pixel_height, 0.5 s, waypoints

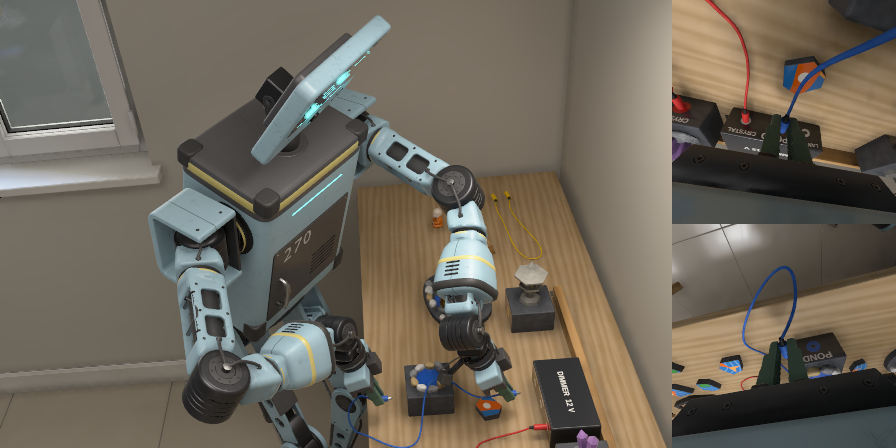R -45 1324 1146, 34 94 0, 0 0 100, 11. L 227 1329 1139, 45 89 1, -2 0 100, 11. Base. Camera 1398, -6 60 80, 99 10 0

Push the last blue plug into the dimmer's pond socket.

R378397067500500500489 L507393061500500500489 B500500500
